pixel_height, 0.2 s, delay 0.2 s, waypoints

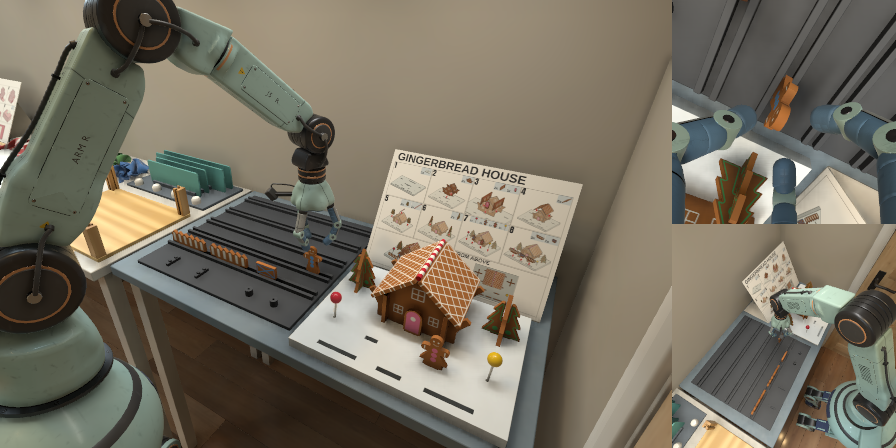R -48 463 759, 0 100 -1, 50 1 87, 43, tips 0 -30 147, 25 15 147, -25 15 147. Base. Camera 573, 0 49 87, 100 -1 0

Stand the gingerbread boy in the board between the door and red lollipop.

R313246087500500500470t500517500i486492500m514491500 B500500500
